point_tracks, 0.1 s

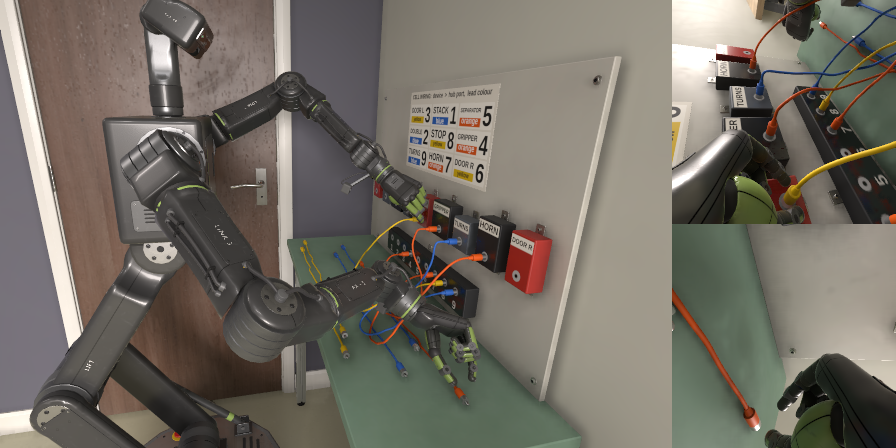R 228 276 673, 20 88 -44, 98 -13 18, 11, tips 15 28 124, 15 65 125, 6 43 75, -10 40 66, -22 39 59. L 220 -19 1013, 58 66 47, -37 -29 88, 11, tips 16 -28 125, 16 -66 126, 6 -42 71, -10 -41 63, -22 -41 56. Base. Camera 497, 2 -96 -29
0: (439.5, 310.2, 0.725)
1: (452.8, 376.6, 0.670)
2: (468.3, 373.2, 0.675)
3: (0.015, 0.028, 0.124)
4: (0.015, 0.065, 0.125)
5: (0.006, 0.043, 0.075)
6: (-0.010, 0.040, 0.066)
7: (-0.022, 0.039, 0.059)
10: (393.1, 184.9, 0.957)
11: (412.3, 214.5, 1.026)
12: (418.7, 217.7, 0.999)
13: (0.016, -0.028, 0.125)
14: (0.016, -0.066, 0.126)
15: (0.006, -0.042, 0.071)
16: (-0.010, -0.041, 0.063)
17: (-0.022, -0.041, 0.056)
base: (0.000, 0.000, 0.000)

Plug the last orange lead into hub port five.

0: (439.6, 310.2, 0.725)
1: (452.9, 376.6, 0.670)
2: (468.4, 373.2, 0.676)
4: (0.015, 0.066, 0.125)
7: (-0.021, 0.039, 0.059)
10: (390.0, 183.5, 0.954)
11: (409.6, 213.4, 1.023)
12: (415.8, 216.5, 0.996)
13: (0.015, -0.028, 0.125)
14: (0.015, -0.065, 0.126)
15: (0.006, -0.043, 0.073)
16: (-0.010, -0.041, 0.064)
17: (-0.021, -0.039, 0.058)
